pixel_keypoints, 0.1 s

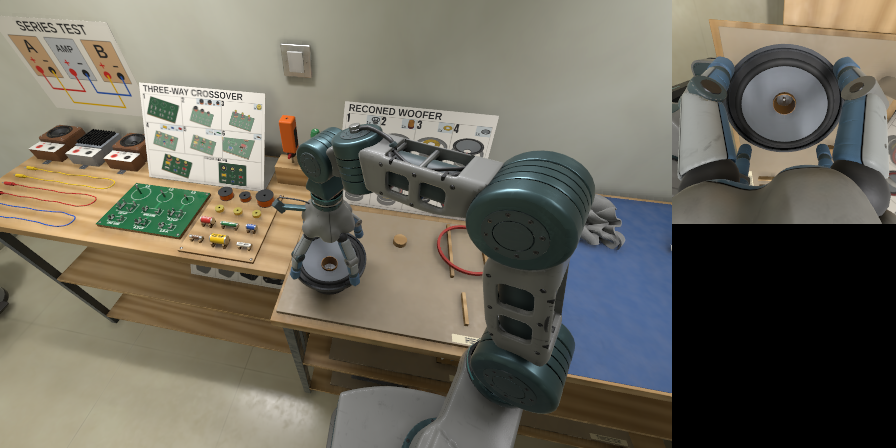R -16 63 664, 0 67 75, 79 -46 41, 160, tips 0 -90 158, 90 0 158, 0 90 158, -91 0 158. Base. Camera 655, 0 -67 -75

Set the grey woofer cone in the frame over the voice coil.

R491486500t500498500i503500500m500503500r498500500 B500500500
